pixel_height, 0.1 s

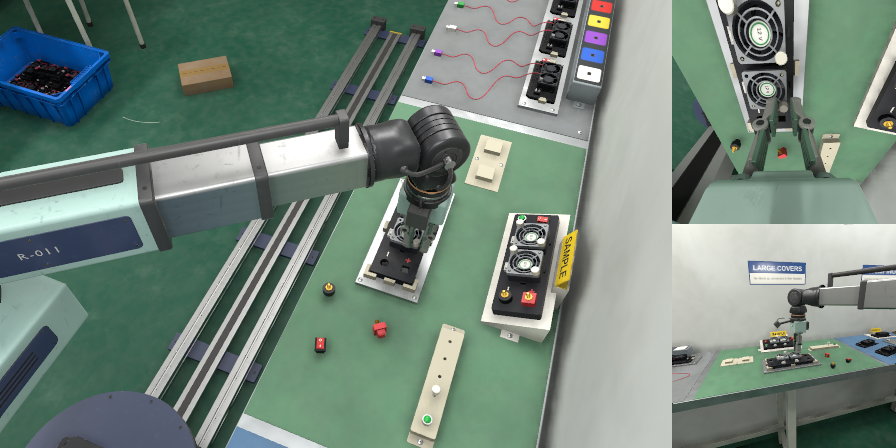R 131 738 534, 0 100 2, 93 0 -37, 17. Base. Camera 796, 0 79 61, 100 0 0

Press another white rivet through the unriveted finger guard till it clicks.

R417237062500500500509 B500500500
